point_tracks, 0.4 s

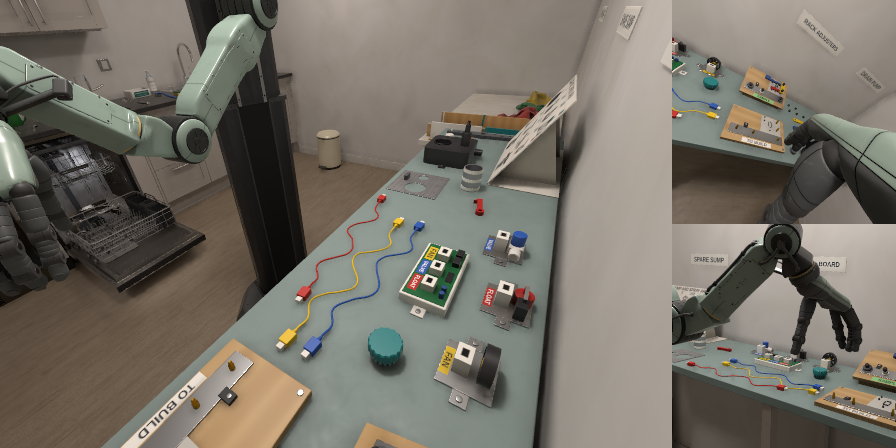R -383 27 412, 6 83 56, 54 44 -72, 115, tips 19 -13 148, 27 125 149, 5 126 150, -16 126 145. Base. Camera 459, -6 -83 -56
0: (-5.1, 159.9, 0.345)
1: (60.7, 221.2, 0.460)
2: (47.9, 270.2, 0.363)
3: (0.019, -0.013, 0.148)
4: (0.027, 0.125, 0.149)
5: (0.005, 0.126, 0.150)
6: (-0.016, 0.126, 0.145)
base: (0.000, 0.000, 0.000)

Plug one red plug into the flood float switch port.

0: (19.7, 193.5, 0.370)
1: (76.3, 243.7, 0.485)
2: (68.1, 295.3, 0.388)
base: (0.000, 0.000, 0.001)
